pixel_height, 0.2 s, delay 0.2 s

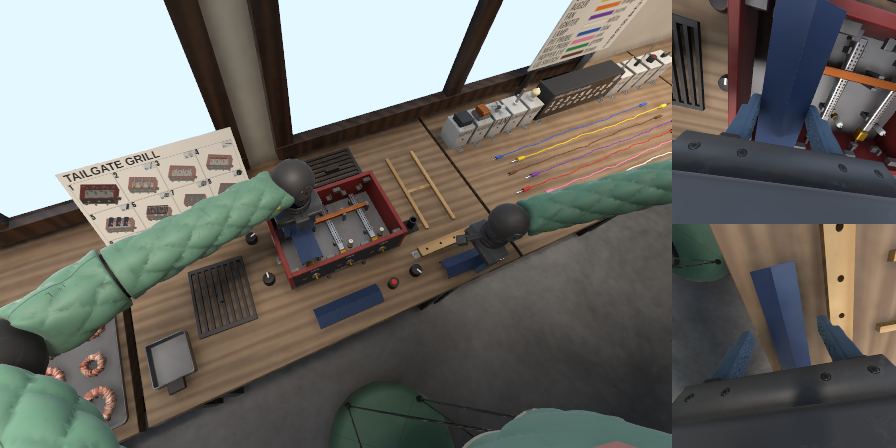R 429 844 349, 0 100 0, -38 0 93, 80. L -64 741 378, 0 100 0, 92 0 40, 55. Base. Camera 905, 4 88 47, 100 -4 0

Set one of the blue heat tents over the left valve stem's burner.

R470255061500500500500 L298229153500500500490 B500500500
